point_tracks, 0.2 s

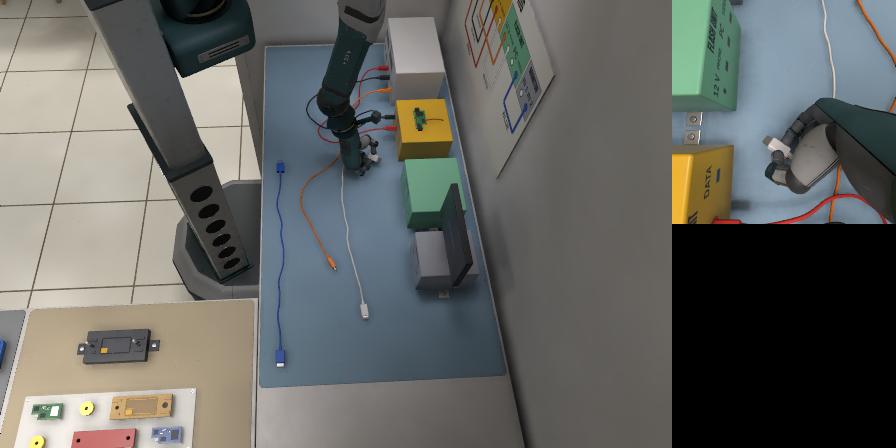R 96 -174 1295, 60 -2 80, -29 92 24, 5, tips 20 31 108, 19 57 107, 6 45 63. Base. Camera 1076, 1 -47 -88
0: (344.7, 152.5, 1.199)
1: (372.8, 152.2, 1.292)
2: (369.8, 161.4, 1.298)
3: (0.020, 0.031, 0.108)
4: (0.019, 0.057, 0.107)
5: (0.006, 0.045, 0.063)
base: (0.000, 0.000, 0.000)

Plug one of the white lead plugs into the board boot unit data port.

0: (347.1, 152.1, 1.205)
1: (375.3, 150.3, 1.296)
2: (371.7, 161.7, 1.304)
3: (0.020, 0.026, 0.109)
4: (0.018, 0.062, 0.107)
5: (0.006, 0.045, 0.062)
